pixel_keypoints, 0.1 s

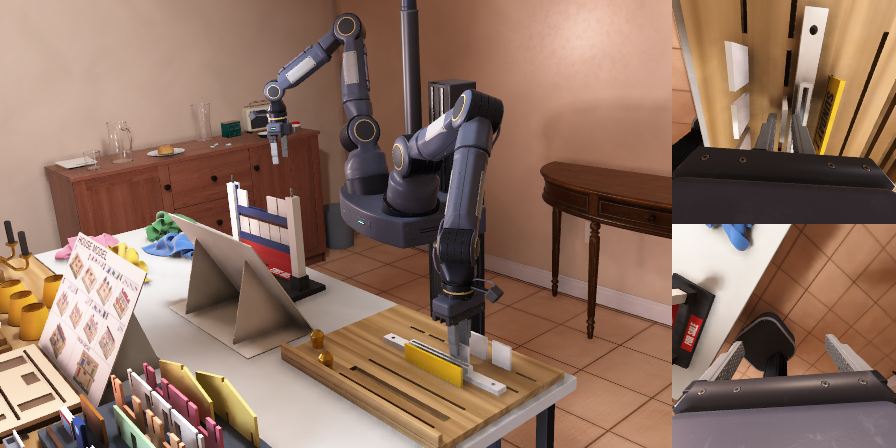R -188 -229 2292, 7 95 29, 19 -30 93, 110. L 259 258 1413, 7 95 30, -78 23 -58, 20. Base. Camera 737, -7 -95 -29

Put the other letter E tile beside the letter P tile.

R441346500 L621603500618684504625679496 B500500500
